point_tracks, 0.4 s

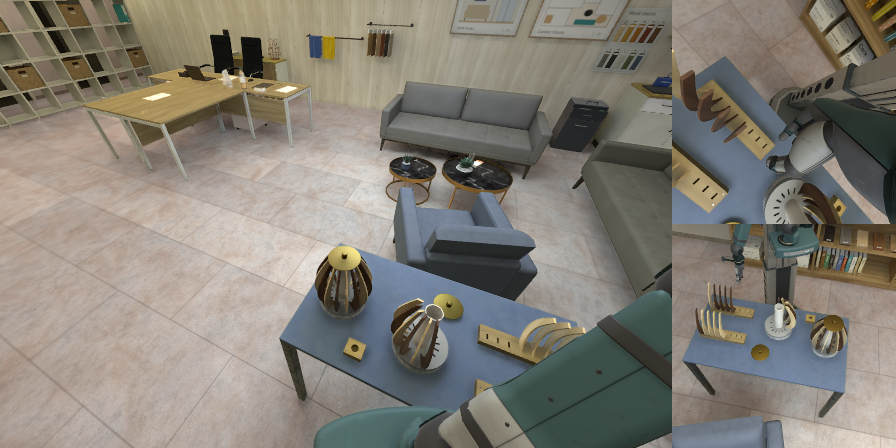R 532 406 639, 19 22 96, -26 95 -17, 17, tips 15 25 124, 16 70 126, 6 44 74. Base. Camera 1820, 0 -75 -66
0: (587.2, 410.9, 0.524)
1: (552.0, 380.1, 0.642)
2: (550.2, 395.9, 0.636)
3: (0.015, 0.025, 0.124)
4: (0.016, 0.070, 0.126)
5: (0.006, 0.044, 0.074)
base: (0.000, 0.000, 0.000)

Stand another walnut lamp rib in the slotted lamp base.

0: (596.2, 413.7, 0.559)
1: (565.6, 385.6, 0.674)
2: (562.7, 399.9, 0.669)
5: (0.006, 0.043, 0.074)
